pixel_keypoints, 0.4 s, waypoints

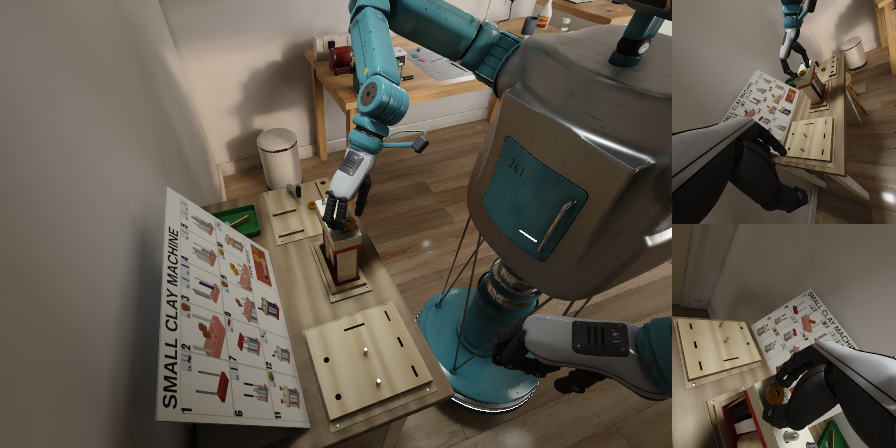R 27 -12 650, 3 68 73, -67 55 -49, 38, tips 16 20 125, 24 73 126, 7 73 125. L 234 175 395, 3 69 72, 90 30 -32, 35, tips 15 -12 125, 15 -81 126, 7 -43 74. Base. Camera 667, -3 -69 -72

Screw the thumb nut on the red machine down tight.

R512418502514478506511506496t500500500i500500500m500500500 L743647501720734499666702502t500500500i500500500m500500500 B500500500
